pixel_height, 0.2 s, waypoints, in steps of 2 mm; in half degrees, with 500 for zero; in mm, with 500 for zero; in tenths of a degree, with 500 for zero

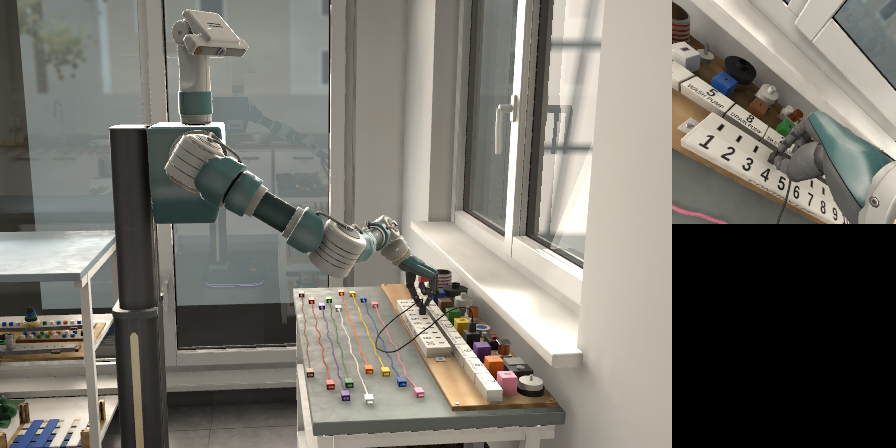R 229 560 1732, 6 100 1, 99 -6 11, 0, tips 14 38 124, 16 59 126, 6 44 75, -10 40 66, -22 39 60. Base. Camera 1434, 0 20 98, 100 -1 0

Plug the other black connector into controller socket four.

R421306430499500501503t501497501i500501500m500500500r500500500l500500500 B500500500
